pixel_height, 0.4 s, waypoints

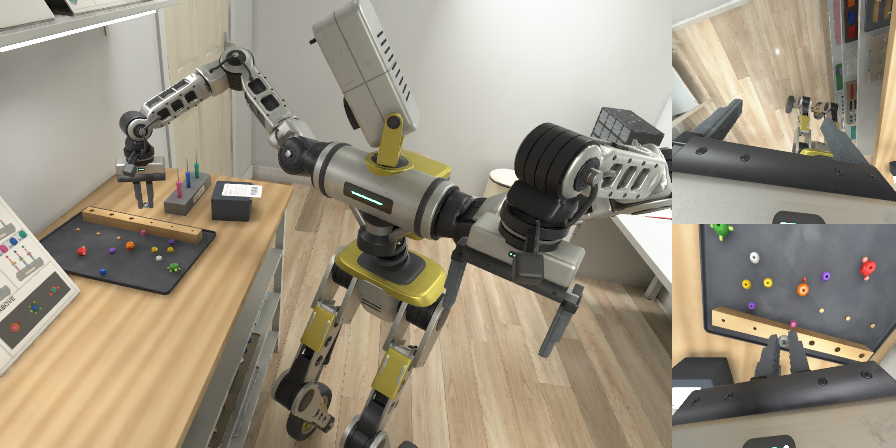R -435 628 1064, 0 100 0, -95 0 -30, 14. L 232 368 418, 0 100 0, -81 0 58, 110. Base. Camera 742, 5 52 85, 99 -10 0

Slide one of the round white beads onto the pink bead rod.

R171160169501504500496 L495319374 B500500500
